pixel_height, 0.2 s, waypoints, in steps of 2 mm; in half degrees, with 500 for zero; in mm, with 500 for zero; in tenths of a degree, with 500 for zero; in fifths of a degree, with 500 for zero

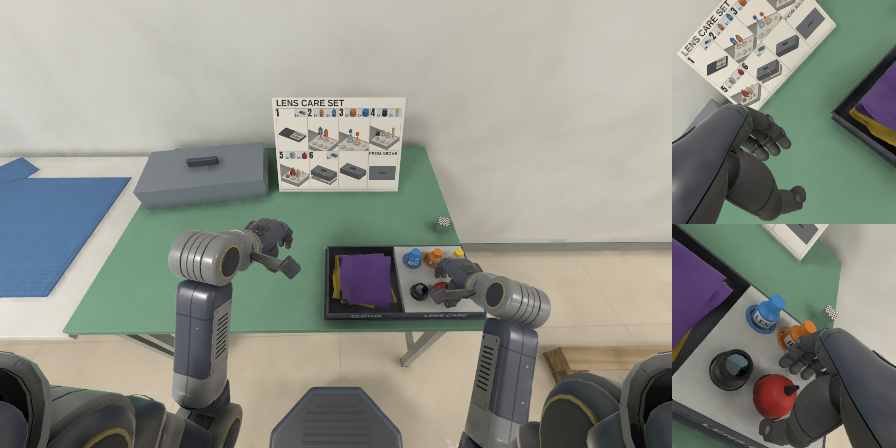R 267 604 275, 1 100 1, -1 -1 100, 60, tips 15 9 124, 21 84 126, 4 84 125, -13 85 122, -27 87 110. L -123 496 305, 2 100 9, -26 9 -96, 44, tips 15 -17 124, 21 -76 125, 4 -77 125, -12 -77 122, -28 -79 109. Base. Head 0 52. Camera 1499, 0 78 62, 100 0 0

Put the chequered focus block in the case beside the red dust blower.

R446283460500500500494t501504500i500498500m500499500r500498500l500498500 L280254501500500500501t500500500i500500500m500500500r500500500l500500500 B500500500 E500499
